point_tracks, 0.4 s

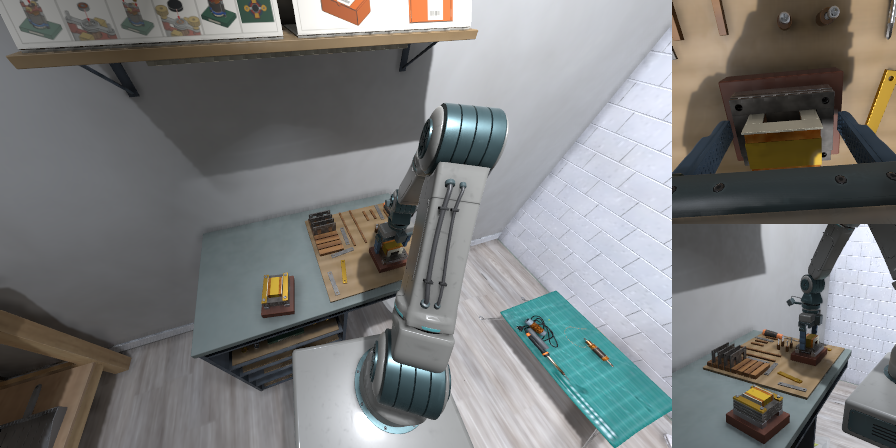R 205 84 840, 0 68 73, 96 -22 20, 104. Base. Camera 748, 0 -68 -73
0: (396.4, 223.8, 0.752)
1: (374.7, 249.5, 0.828)
2: (404.7, 241.7, 0.853)
base: (0.000, 0.000, 0.000)

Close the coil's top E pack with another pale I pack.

0: (397.4, 219.1, 0.735)
1: (374.4, 246.0, 0.810)
2: (406.5, 237.7, 0.837)
